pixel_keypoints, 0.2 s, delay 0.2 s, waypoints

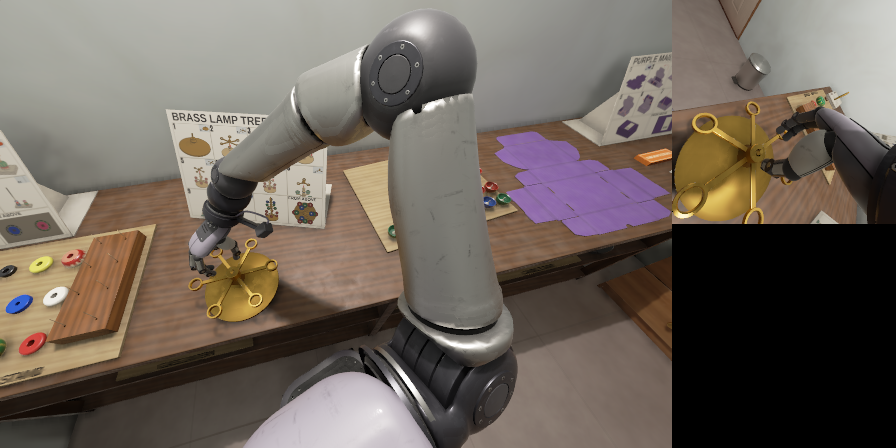R -236 81 469, 0 59 81, -81 47 -35, 39, tips 12 14 104, 20 65 106, 5 65 105, -8 34 51. Base. Head -31 54. Camera 557, 0 -59 -81

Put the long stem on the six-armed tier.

R357506493399545493374566497t500500500i500500500m500500500r500500503 B500500500
